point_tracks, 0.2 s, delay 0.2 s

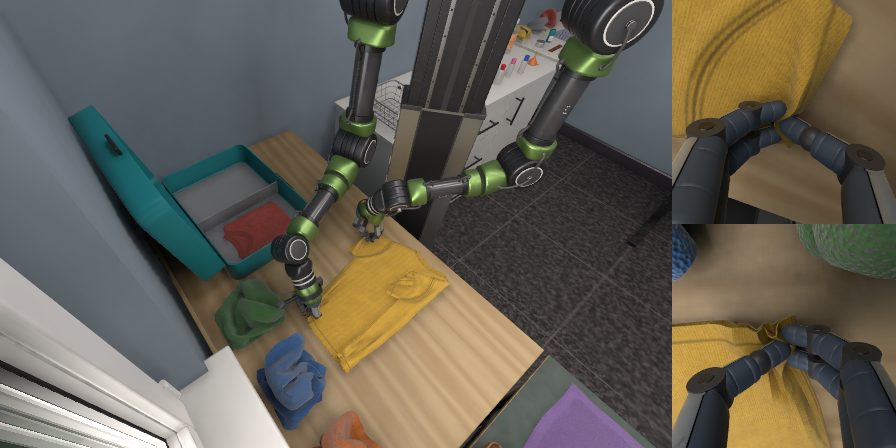R -79 245 999, -4 62 78, -62 -63 47, 0, tips 0 -3 140, 12 7 144, -12 7 144. L 106 40 1177, -1 65 76, -89 -35 29, 0, tips 0 5 140, 12 -7 144, -12 -7 144. Base. Camera 942, 3 -64 -77
0: (306.6, 288.6, 0.905)
1: (309.5, 311.1, 0.994)
2: (305.4, 305.9, 1.003)
3: (0.000, -0.003, 0.140)
4: (0.012, 0.007, 0.144)
5: (-0.012, 0.007, 0.144)
10: (369.1, 210.7, 1.085)
11: (363.5, 233.7, 1.180)
12: (368.9, 235.8, 1.174)
13: (0.000, 0.005, 0.140)
14: (0.012, -0.007, 0.144)
15: (-0.012, -0.007, 0.144)
base: (0.000, 0.000, 0.000)

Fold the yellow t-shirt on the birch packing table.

0: (306.3, 287.0, 0.899)
1: (309.3, 309.8, 0.988)
2: (305.2, 304.6, 0.997)
3: (0.000, 0.017, 0.128)
4: (0.012, -0.013, 0.134)
5: (-0.012, -0.014, 0.133)
10: (370.1, 208.3, 1.072)
11: (364.3, 231.7, 1.166)
12: (369.8, 233.9, 1.160)
13: (0.000, -0.015, 0.128)
14: (0.012, 0.011, 0.134)
15: (-0.012, 0.011, 0.134)
